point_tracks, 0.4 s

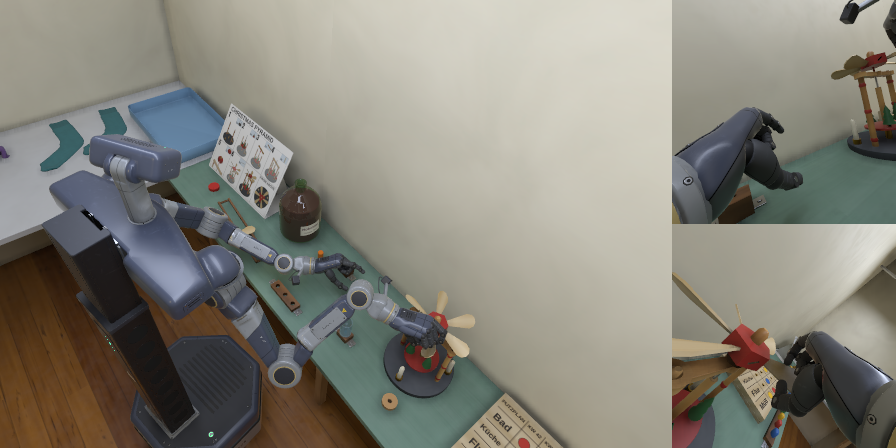R 253 323 1174, 44 83 35, 82 -21 -54, 15, tips 16 26 107, 18 66 109, 7 45 65, -10 42 58, -22 42 53. L 58 187 1493, 77 60 24, -64 70 31, 48, tips 15 -4 125, 15 -90 126, 6 -44 74, -10 -40 66, -21 -39 59. Base. Camera 1304, 6 -68 -73
0: (413.2, 310.3, 1.132)
1: (424.3, 345.1, 1.183)
2: (436.5, 344.2, 1.164)
3: (0.016, 0.026, 0.107)
4: (0.018, 0.066, 0.109)
5: (0.007, 0.045, 0.065)
6: (-0.010, 0.042, 0.058)
7: (-0.022, 0.042, 0.053)
10: (324.7, 257.7, 1.464)
11: (345.6, 284.8, 1.503)
12: (358.8, 271.5, 1.482)
13: (0.015, -0.004, 0.125)
14: (0.015, -0.090, 0.126)
15: (0.006, -0.044, 0.074)
16: (-0.010, -0.040, 0.066)
17: (-0.021, -0.039, 0.059)
base: (0.000, 0.000, 0.000)

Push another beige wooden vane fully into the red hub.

0: (414.9, 313.8, 1.127)
1: (430.0, 346.1, 1.178)
2: (437.1, 344.9, 1.169)
3: (0.016, 0.028, 0.105)
4: (0.018, 0.060, 0.106)
6: (-0.010, 0.041, 0.058)
7: (-0.021, 0.042, 0.053)
10: (324.8, 257.6, 1.464)
11: (345.6, 284.8, 1.504)
12: (358.8, 271.5, 1.482)
15: (0.006, -0.044, 0.073)
